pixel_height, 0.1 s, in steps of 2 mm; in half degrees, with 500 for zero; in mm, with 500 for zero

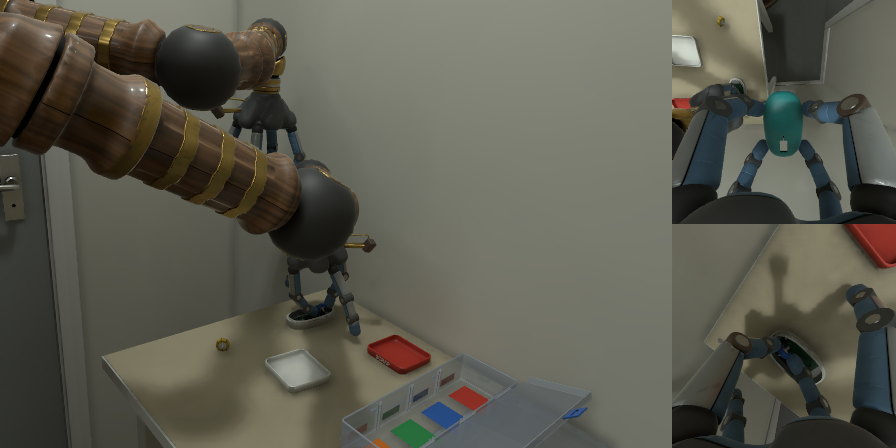R 6 534 1069, 13 98 12, -79 17 -59, 19, tips 0 -20 179, 116 0 177, 0 19 179, -123 0 175. L -137 288 1168, 0 100 0, -99 0 12, 73, tips 0 46 178, 47 -2 178, 0 -46 179, -46 -1 179. Camera 1366, 2 31 95, 100 -7 0

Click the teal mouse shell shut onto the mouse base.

R320304416500500500502t500498500i500500500m500501499r499500500 L262176539500500500485t499489496i486504496m494517494r517493494
